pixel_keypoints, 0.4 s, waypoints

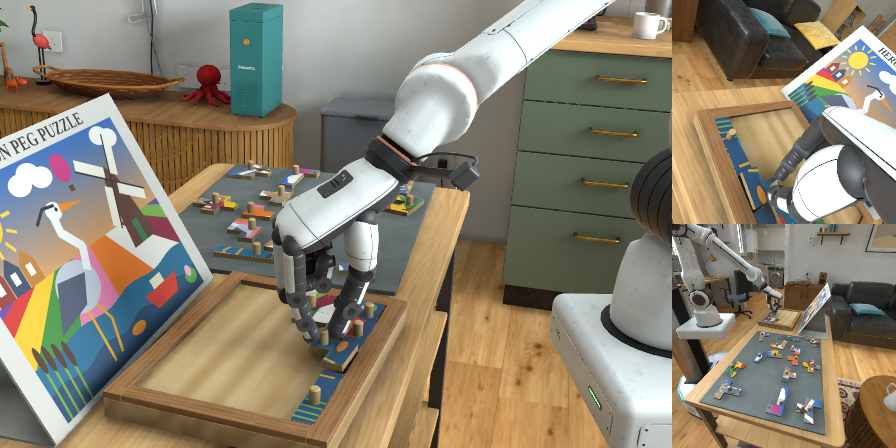R -15 116 989, -3 93 36, -96 7 -28, 0, tips 22 51 177, 23 80 179, 9 62 96, -14 59 85, -31 57 77. Base. Camera 1301, 3 -93 -37

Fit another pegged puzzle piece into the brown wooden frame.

R488505501495647502476651500t501505499i501495499m500500500r501500500l501500500
